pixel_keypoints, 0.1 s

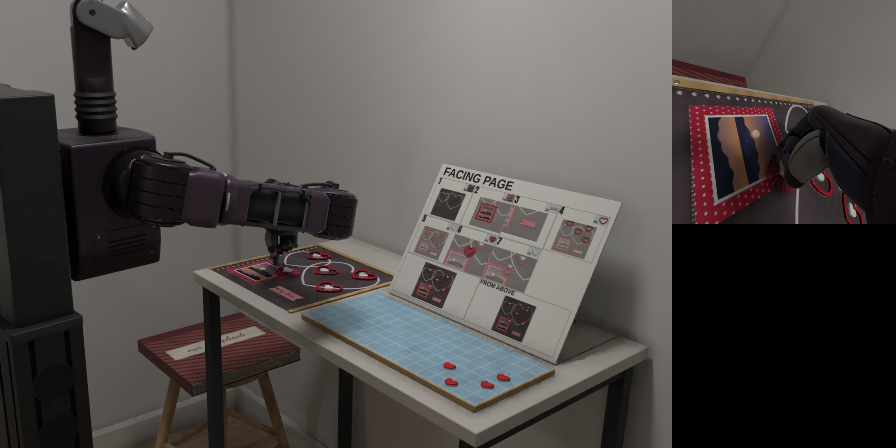R -136 85 1651, -1 96 29, 16 -29 94, 0, tips 18 37 68, 15 40 105, 5 36 63, -9 34 55, -19 33 50. Base. Camera 564, 1 -96 -27

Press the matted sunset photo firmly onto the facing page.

R429482500t501501501i500500500m500500500r500500500l500500500 B500500500
